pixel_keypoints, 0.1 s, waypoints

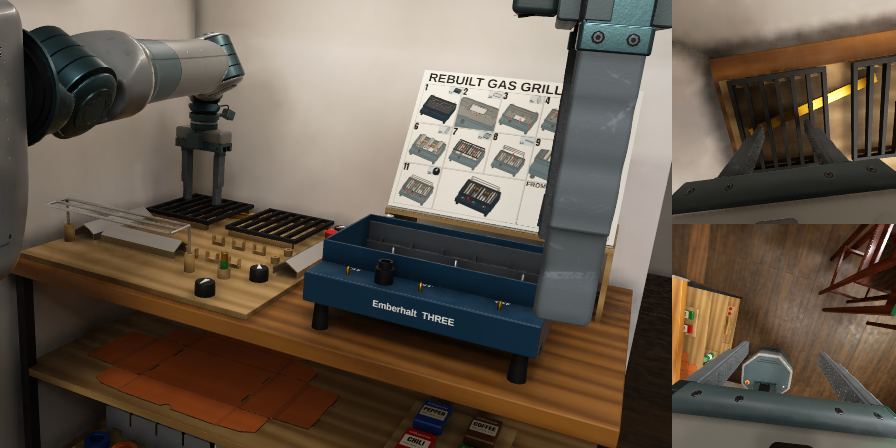R 124 15 369, -8 96 27, -29 24 -93, 128. L -324 -66 1629, -8 96 27, 91 18 -38, 73. Base. Camera 468, 8 -96 -27

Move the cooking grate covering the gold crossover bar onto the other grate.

R766203497723494498728612497 L368398502382475503351465503 B500500499
